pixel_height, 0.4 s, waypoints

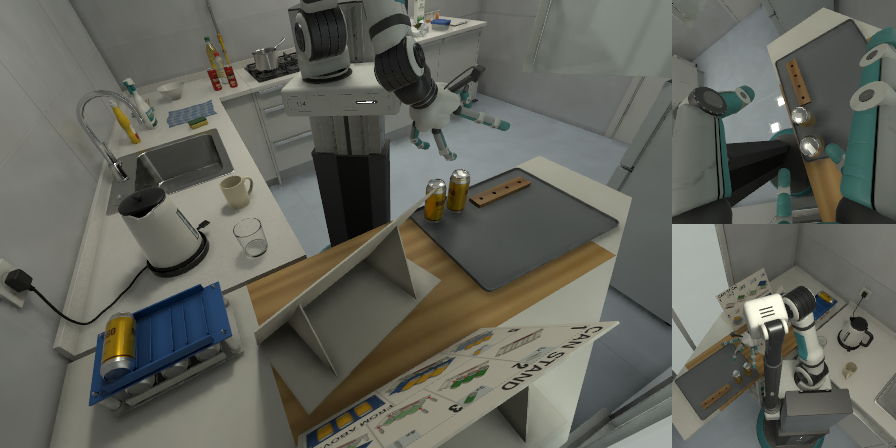R 227 349 674, 55 74 40, -60 68 -43, 115, tips 0 -65 147, 113 -37 129, 39 53 147, -39 54 147, -112 -36 130. Camera 637, -9 67 74, 99 13 0

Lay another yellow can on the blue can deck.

R446162185500498500501t500499500i499500501m500500500r500500500l498499498
